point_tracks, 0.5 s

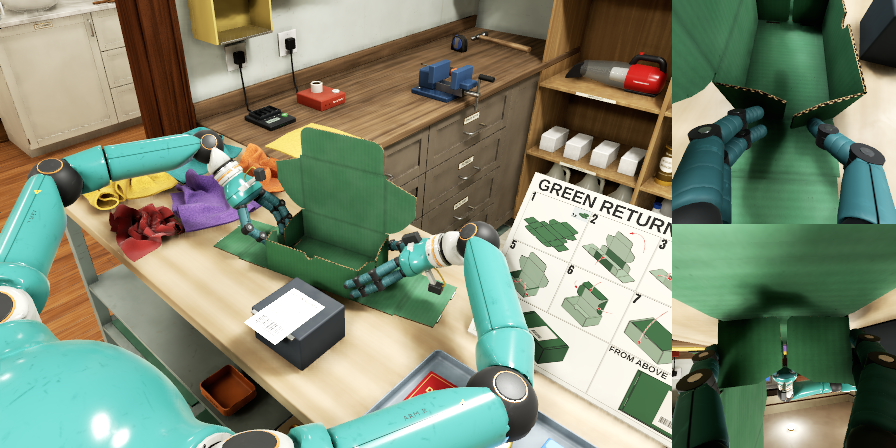R 70 83 1064, -73 22 65, -49 50 -72, 126, tips 0 -78 144, 12 76 145, -12 78 144. L -130 18 1165, 62 78 9, -50 48 -73, 46, tips 0 34 146, 12 -30 148, -12 -27 147. Base. Camera 1555, -2 -83 -55
0: (421.0, 254.0, 0.986)
1: (386.0, 245.7, 1.116)
2: (353.4, 286.6, 1.011)
3: (0.000, -0.078, 0.144)
4: (0.012, 0.076, 0.145)
5: (-0.012, 0.078, 0.144)
10: (239.9, 187.9, 1.154)
11: (266.0, 239.0, 1.142)
12: (283.5, 224.2, 1.189)
13: (0.000, 0.034, 0.146)
14: (0.012, -0.030, 0.148)
15: (-0.012, -0.027, 0.147)
base: (0.000, 0.000, 0.000)

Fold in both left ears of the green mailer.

0: (420.4, 254.2, 0.987)
1: (385.0, 246.6, 1.116)
2: (353.5, 286.2, 1.014)
3: (0.000, -0.064, 0.149)
4: (0.012, 0.063, 0.150)
5: (-0.012, 0.065, 0.149)
10: (255.7, 196.4, 1.141)
11: (282.9, 247.9, 1.115)
12: (304.4, 228.6, 1.172)
13: (0.000, 0.040, 0.146)
14: (0.012, -0.039, 0.146)
15: (-0.012, -0.038, 0.146)
